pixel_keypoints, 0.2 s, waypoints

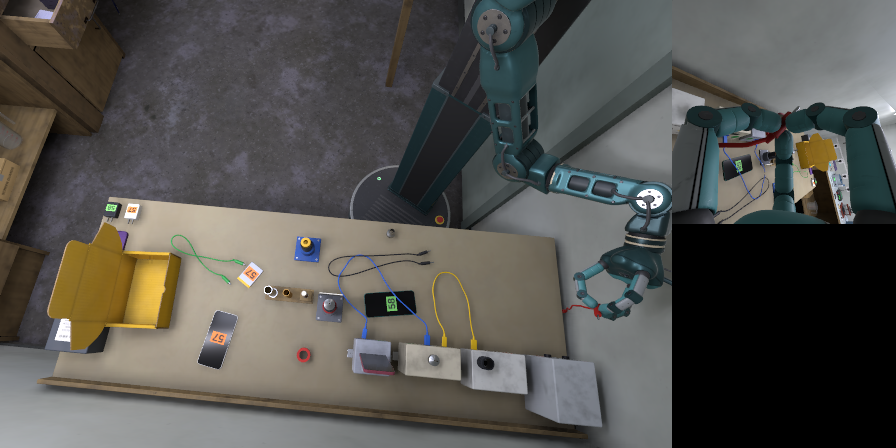R 507 171 645, -65 76 -7, -70 -63 -35, 8, tips 0 -12 136, 10 6 136, -12 7 136. Base. Camera 1072, 1 -30 -95

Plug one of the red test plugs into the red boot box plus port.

R794579477757654472753645477t500505497i499499501m507493493 B500500500
